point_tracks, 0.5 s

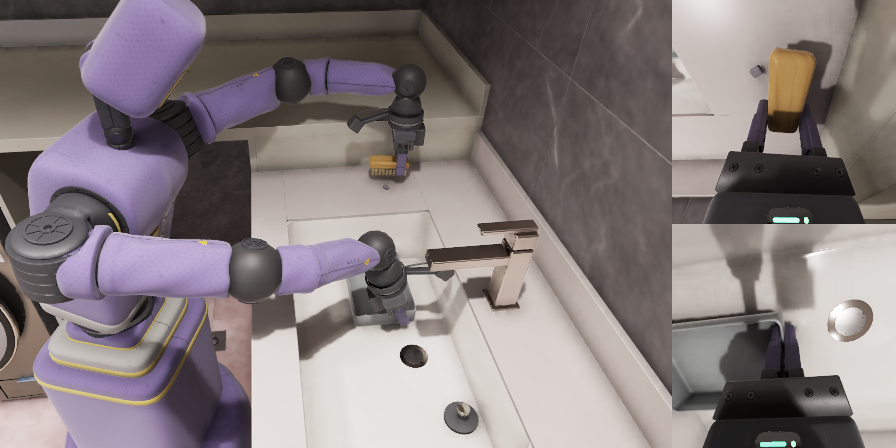R 121 168 925, 33 71 63, 13 63 -77, 2. L 131 -123 1049, -2 78 63, 3 -63 78, 32. Camera 1300, 1 -78 -63
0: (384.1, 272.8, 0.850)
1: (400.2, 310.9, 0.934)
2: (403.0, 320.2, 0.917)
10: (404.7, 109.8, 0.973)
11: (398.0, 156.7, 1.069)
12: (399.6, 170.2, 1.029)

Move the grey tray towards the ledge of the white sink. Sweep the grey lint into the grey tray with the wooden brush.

0: (384.1, 273.1, 0.850)
1: (400.3, 311.6, 0.933)
2: (402.8, 320.1, 0.918)
10: (402.9, 126.9, 0.964)
11: (396.7, 177.2, 1.047)
12: (397.2, 182.7, 1.031)
